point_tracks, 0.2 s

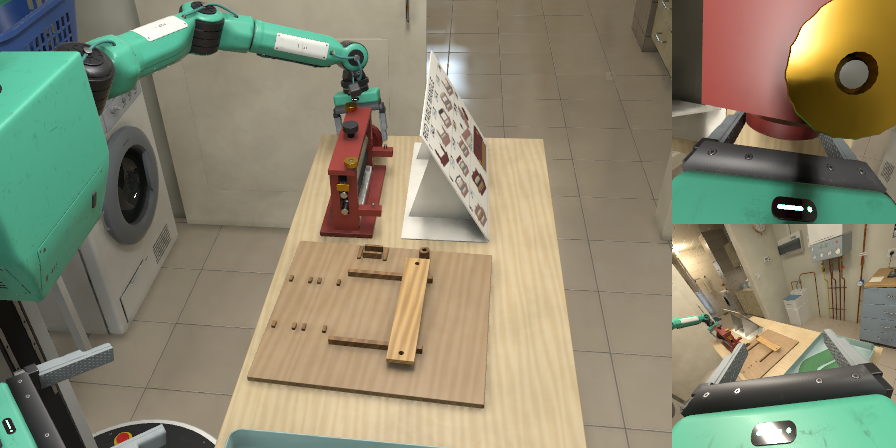R -207 169 700, 79 -27 55, 60 54 -60, 110. L 69 -219 1814, 16 92 37, -97 7 25, 99. Base. Camera 984, -7 -80 -60
0: (-4.0, 448.8, 0.634)
1: (98.0, 351.9, 0.738)
2: (153.9, 441.9, 0.661)
10: (355.3, 90.6, 1.770)
11: (339.6, 139.1, 1.830)
12: (385.2, 134.7, 1.799)
base: (0.000, 0.000, 0.000)

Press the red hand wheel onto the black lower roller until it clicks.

0: (-3.9, 448.8, 0.634)
1: (98.0, 351.9, 0.738)
2: (154.0, 441.9, 0.661)
10: (354.9, 91.5, 1.765)
11: (341.4, 140.0, 1.823)
12: (382.8, 135.9, 1.796)
